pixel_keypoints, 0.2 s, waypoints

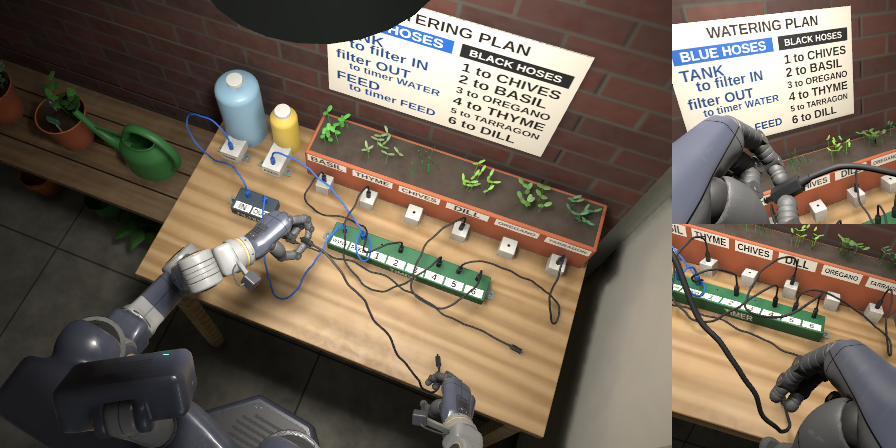R 196 358 1297, -36 21 91, 46 -81 37, 29, tips 15 25 124, 24 69 126, 6 69 125, -10 40 66, -21 39 60. L -55 35 1251, 68 24 69, -37 93 5, 2, tips 19 -34 106, 19 -57 108, 6 -46 62, -10 -43 56, -22 -42 51. Base. Camera 2372, -2 -42 -91

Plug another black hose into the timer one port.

R622755500588765501596738499t500500500m500499500r500500500l500500500 L426504503469529503472519503t502493497i500505497m500500500r500500500l501501501
